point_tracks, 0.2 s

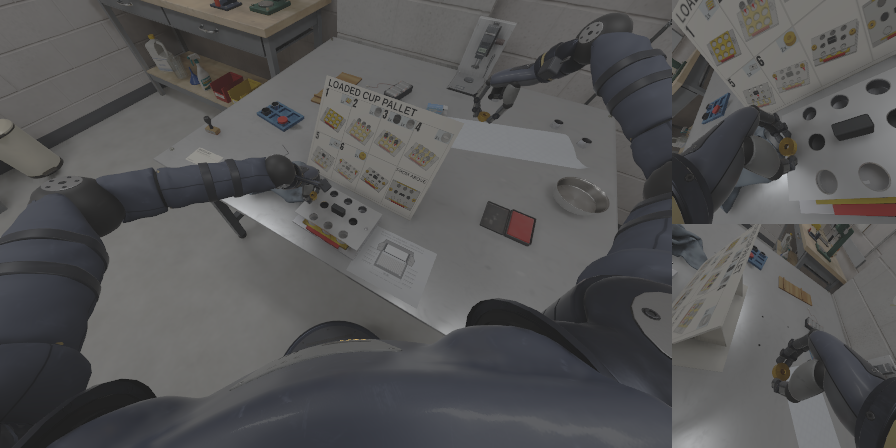R 407 -300 614, 0 51 86, -60 -69 41, 23, tips 15 27 124, 23 64 125, 6 66 125, -10 42 56, -22 41 51. L -76 -92 704, 0 52 85, -34 80 -49, 29, tips 16 -25 124, 24 -69 125, 6 -69 125, -11 -42 56, -22 -41 52. Base. Camera 1356, 0 -51 -86
0: (513.6, 64.6, 0.511)
1: (490.6, 117.5, 0.605)
2: (476.9, 109.9, 0.623)
3: (0.015, 0.027, 0.124)
4: (0.023, 0.064, 0.125)
5: (0.006, 0.066, 0.125)
6: (-0.010, 0.042, 0.056)
7: (-0.022, 0.041, 0.051)
10: (306.8, 165.5, 0.602)
11: (307.8, 199.6, 0.692)
12: (314.0, 188.1, 0.716)
13: (0.016, -0.025, 0.124)
14: (0.024, -0.069, 0.125)
15: (0.006, -0.069, 0.125)
16: (-0.011, -0.042, 0.056)
17: (-0.022, -0.041, 0.052)
base: (0.000, 0.000, 0.000)

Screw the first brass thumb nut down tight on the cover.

0: (513.9, 64.6, 0.511)
1: (488.3, 116.1, 0.608)
2: (479.5, 111.2, 0.620)
3: (0.016, 0.039, 0.122)
4: (0.023, 0.059, 0.124)
5: (0.006, 0.061, 0.123)
7: (-0.021, 0.041, 0.052)
10: (307.1, 165.5, 0.601)
11: (311.4, 200.0, 0.691)
12: (311.2, 187.2, 0.717)
13: (0.016, -0.023, 0.124)
15: (0.006, -0.070, 0.125)
16: (-0.010, -0.041, 0.057)
